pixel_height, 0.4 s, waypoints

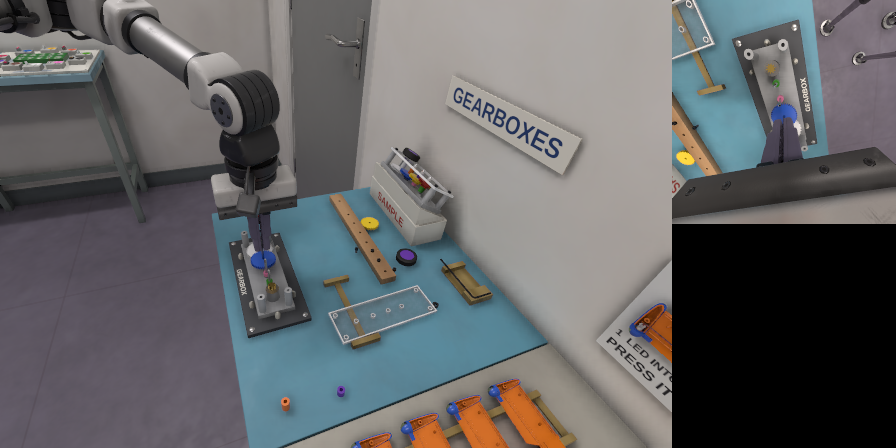R -101 375 410, 0 100 0, -94 0 -35, 2. Base. Camera 444, 3 63 78, 100 -5 0

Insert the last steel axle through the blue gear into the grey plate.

R261246058500500500498
